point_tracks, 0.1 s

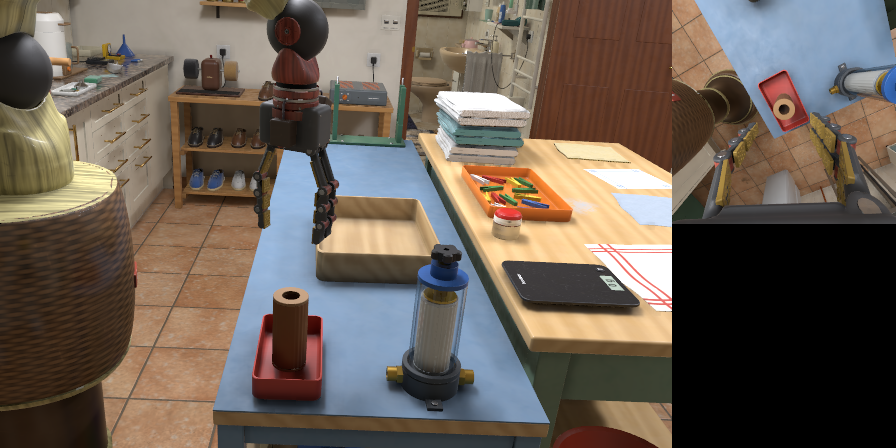R -65 -2 921, -5 93 37, 92 19 -35, 84. Base. Camera 597, 5 -93 -37
0: (293.7, 143.7, 0.876)
1: (261.3, 215.2, 0.939)
2: (323.1, 228.5, 0.902)
base: (0.000, 0.000, 0.000)

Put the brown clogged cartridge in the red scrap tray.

done
